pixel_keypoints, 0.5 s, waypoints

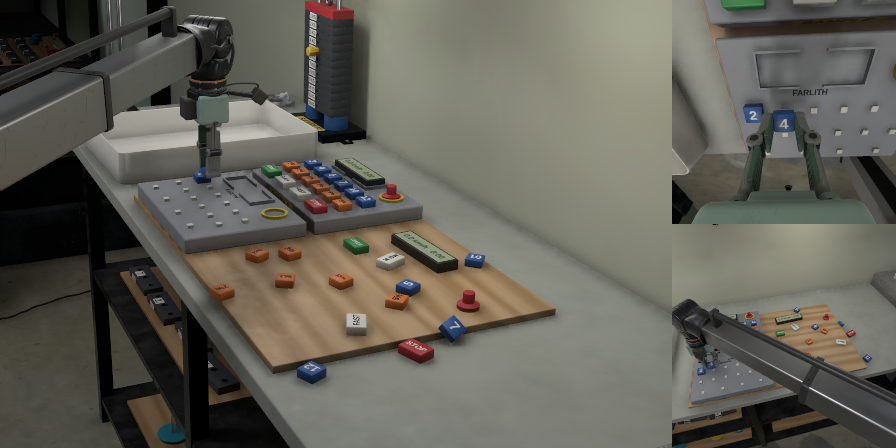R -223 -103 1727, -3 93 37, 43 34 -84, 26. Base. Camera 618, 3 -93 -36

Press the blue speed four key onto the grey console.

R372329504372425498376430510 B500500500
